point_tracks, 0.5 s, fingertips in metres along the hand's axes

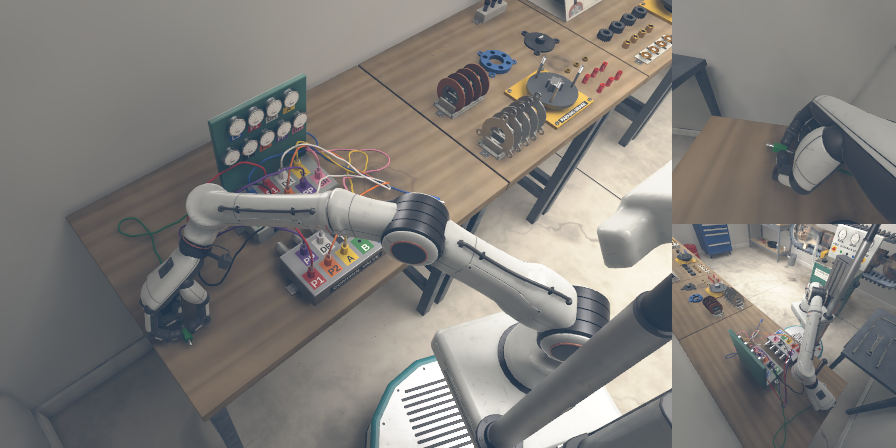R -322 237 1110, 14 83 54, -90 34 -29, 0, tips 24 49 155, 27 80 156, 9 62 95, -14 58 85, -30 58 76. Base. Camera 1059, 5 -57 -82
0: (166.7, 291.2, 1.045)
1: (189.0, 331.8, 1.113)
2: (179.7, 335.6, 1.107)
3 thumb: (0.024, 0.049, 0.155)
4 index: (0.027, 0.080, 0.156)
5 middle: (0.009, 0.062, 0.095)
6 ring: (-0.014, 0.058, 0.085)
7 little: (-0.030, 0.058, 0.076)
base: (0.000, 0.000, 0.000)

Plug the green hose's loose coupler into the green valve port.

0: (180.9, 279.5, 0.995)
1: (199.7, 319.7, 1.072)
2: (190.3, 323.6, 1.064)
3 thumb: (0.028, 0.075, 0.140)
4 index: (0.031, 0.056, 0.142)
5 middle: (0.009, 0.064, 0.089)
6 ring: (-0.015, 0.061, 0.079)
7 little: (-0.030, 0.059, 0.072)
